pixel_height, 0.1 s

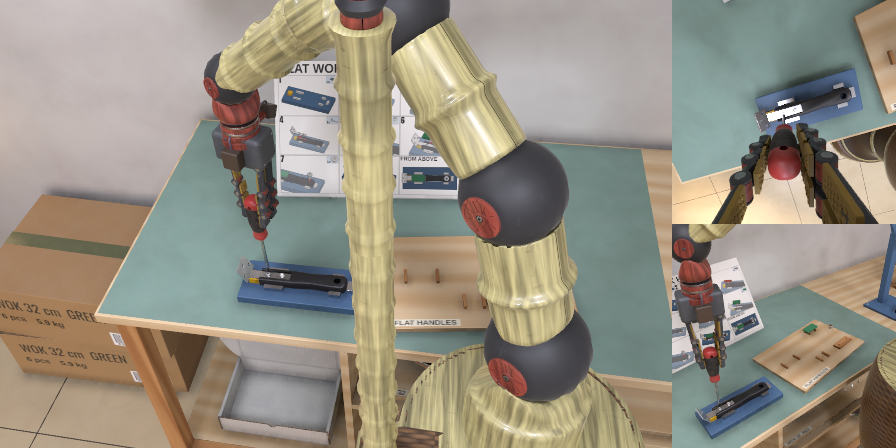R -196 863 932, 0 100 0, 91 0 -43, 31. Camera 1080, -4 70 72, 100 6 0

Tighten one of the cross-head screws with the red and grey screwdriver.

R256208216501449501469
